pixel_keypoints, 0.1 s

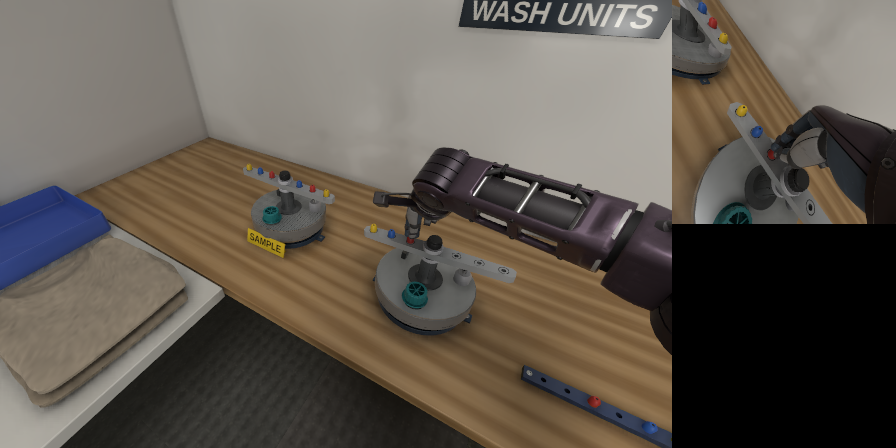R 144 17 569, 0 77 64, 19 -63 76, 0, tips 12 38 104, 20 43 106, 4 41 104, -8 34 53, -18 33 48. Base. Camera 539, 0 -78 -63

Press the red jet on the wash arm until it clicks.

R585442522574527517574517517t501506498i499494498m501498499r500500499l501500498 B500500500
